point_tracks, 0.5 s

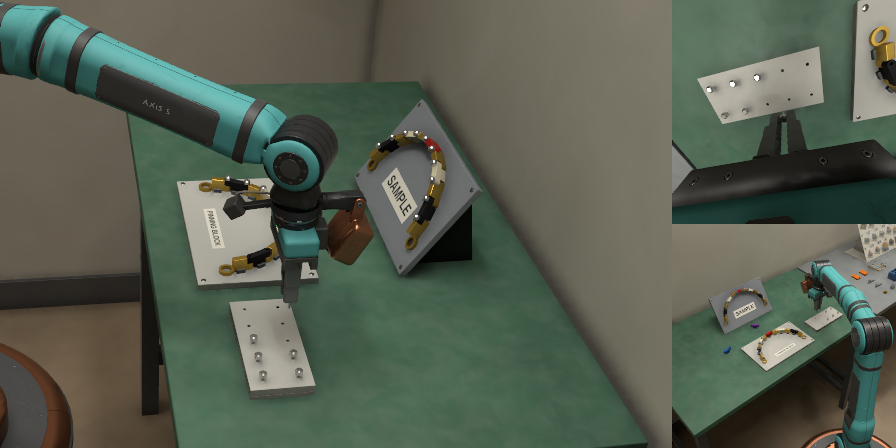R -66 95 1598, -9 84 54, -22 -54 81, 10. Camera 1027, 9 -84 -54
0: (294.5, 218.5, 1.533)
1: (290.5, 295.4, 1.586)
2: (286.7, 283.2, 1.610)

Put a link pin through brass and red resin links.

0: (293.0, 162.9, 1.642)
1: (288.7, 234.7, 1.698)
2: (286.3, 227.5, 1.715)
